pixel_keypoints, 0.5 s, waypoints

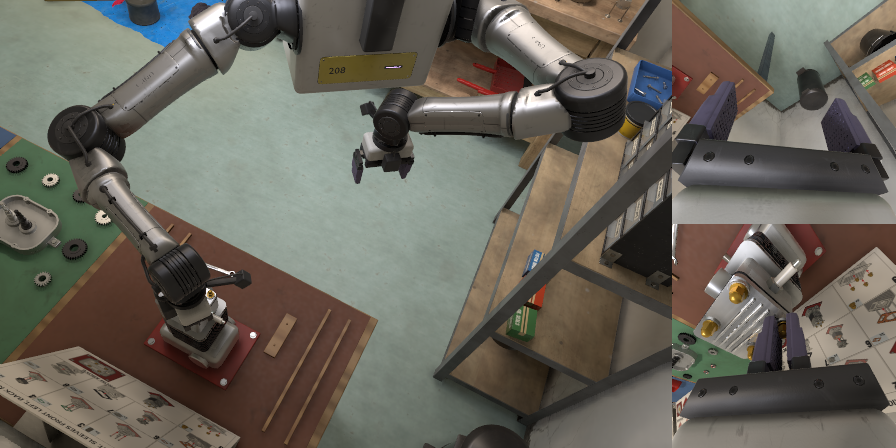R -270 171 950, -11 53 84, 50 76 -42, 10. L 95 -115 1095, -12 53 84, 97 -12 21, 94. Base. Camera 1164, 12 -53 -84

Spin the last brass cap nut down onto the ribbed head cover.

R349591500364621503352644496 L554364499 B500500500
